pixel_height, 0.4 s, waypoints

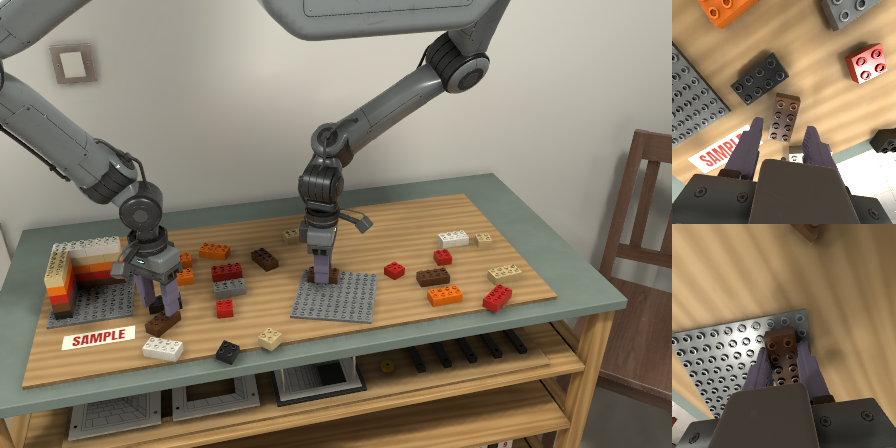R -35 752 1093, -1 100 0, 13 0 99, 31. L -339 722 952, 0 100 1, 88 0 -48, 48. Base. Camera 787, -1 50 86, 100 1 0

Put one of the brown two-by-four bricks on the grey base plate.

R325275026500500498469 L160302065500500500500 B500500500
